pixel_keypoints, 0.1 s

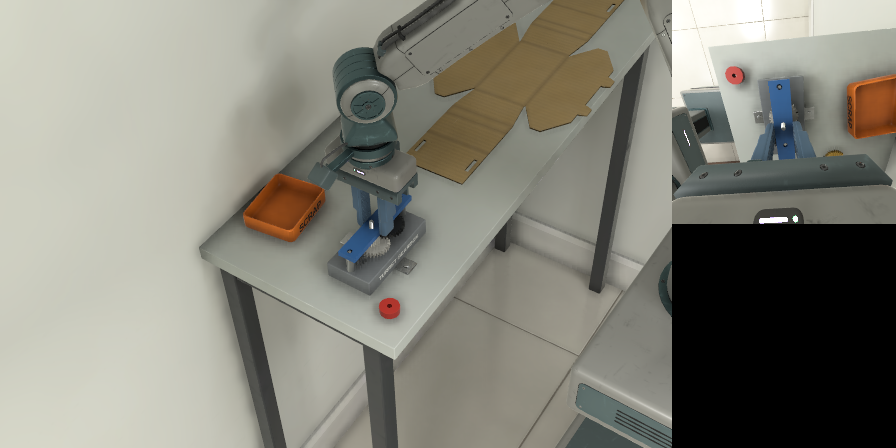R 52 -5 1261, 9 70 71, -81 -37 46, 25. Camera 961, -8 -70 -71

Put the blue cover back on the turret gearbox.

R532393501557506498519481503
